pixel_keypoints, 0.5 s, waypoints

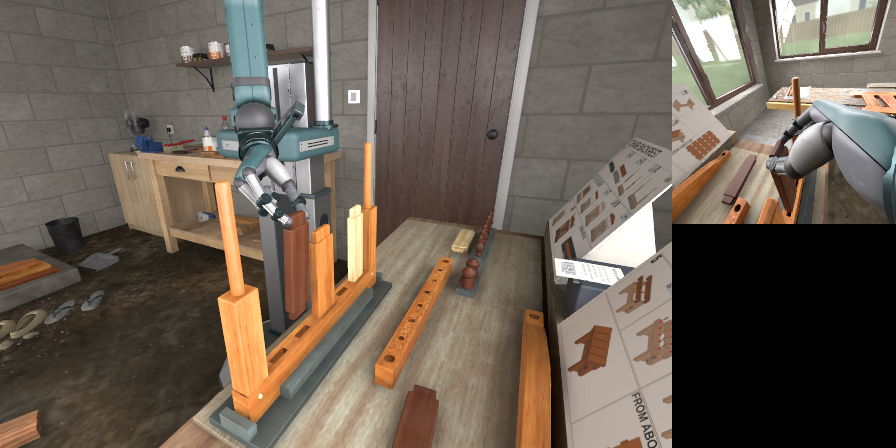R -63 -13 465, 64 75 -17, -50 24 -83, 16, tips 15 24 124, 15 65 125, 7 45 63. Base. Camera 1199, -2 -94 -34

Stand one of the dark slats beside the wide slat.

R406408508459494496450499522t502524493i504477492m500500500 B500500500
